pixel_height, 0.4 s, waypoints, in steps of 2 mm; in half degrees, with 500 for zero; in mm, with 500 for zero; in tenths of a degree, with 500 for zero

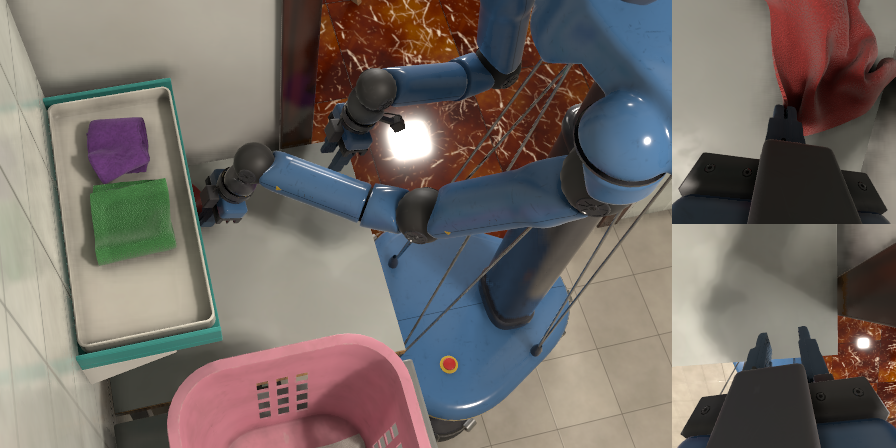R 94 1578 928, -30 95 -10, -32 0 95, 36. L -153 1626 805, -43 90 -8, -28 -5 96, 3. Base. Camera 2514, 6 90 44, 100 -6 0

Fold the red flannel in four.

R333159466503476495500 L240224452507477498497 B500500500
